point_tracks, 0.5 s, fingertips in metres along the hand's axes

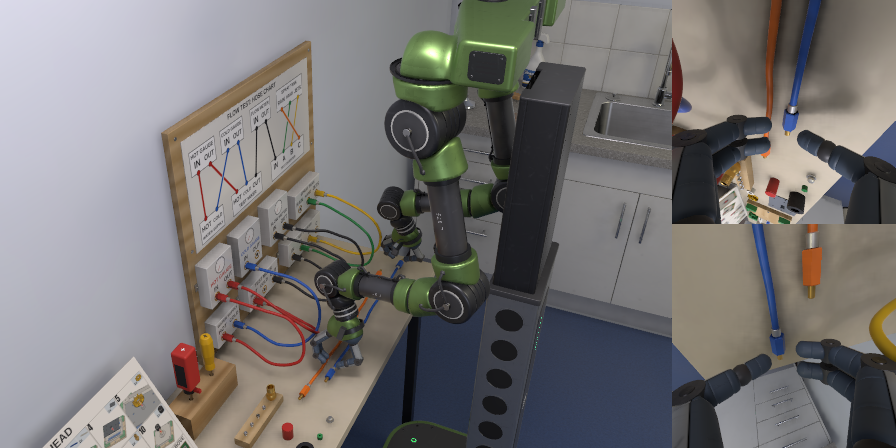R 196 105 2089, -12 60 79, -88 -43 19, 23, tips 0 -21 130, 12 20 130, -12 20 130. L -13 355 1704, -32 87 38, 89 41 -19, 25, tips 0 22 129, 12 -20 130, -12 -20 130. Base. Camera 2106, -1 -84 -54
0: (406.3, 234.2, 1.994)
1: (404.9, 260.0, 2.085)
2: (392.2, 253.9, 2.093)
3 thumb: (0.000, -0.021, 0.130)
4 index: (0.012, 0.020, 0.130)
5 middle: (-0.012, 0.020, 0.130)
10: (345.3, 325.1, 1.658)
11: (337.6, 367.6, 1.700)
12: (321.8, 359.5, 1.709)
13 thumb: (0.000, 0.022, 0.129)
14 index: (0.012, -0.020, 0.130)
15 middle: (-0.012, -0.020, 0.130)
base: (0.000, 0.000, 0.000)

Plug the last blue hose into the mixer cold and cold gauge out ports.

0: (403.6, 238.2, 2.007)
1: (404.6, 264.5, 2.095)
2: (391.8, 258.9, 2.106)
10: (343.0, 329.9, 1.670)
11: (337.6, 372.5, 1.711)
12: (321.9, 364.9, 1.721)
13 thumb: (0.000, 0.022, 0.130)
15 middle: (-0.012, -0.020, 0.131)
